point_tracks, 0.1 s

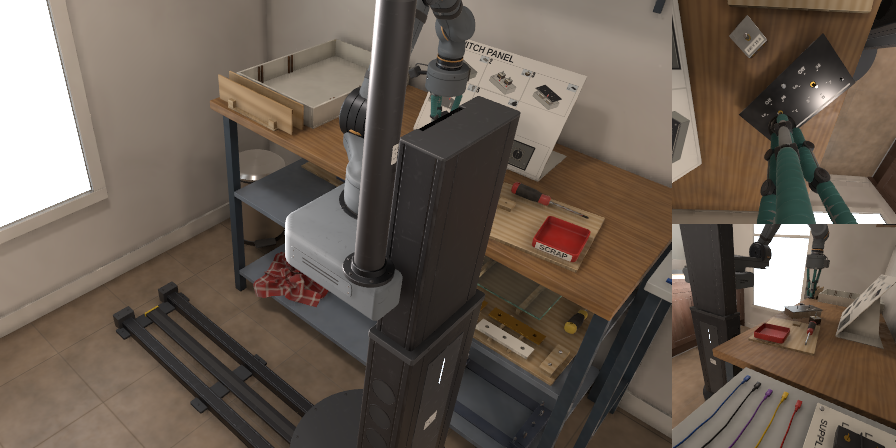R 266 -228 1588, -4 79 61, 17 61 -78, 20. Base. Camera 1745, 5 -80 -60
0: (443.1, 94.2, 1.514)
1: (434.2, 132.5, 1.603)
2: (438.6, 140.0, 1.572)
base: (0.000, 0.000, 0.000)

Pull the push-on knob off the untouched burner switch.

0: (443.2, 92.8, 1.514)
1: (435.1, 133.2, 1.594)
2: (437.3, 137.0, 1.578)
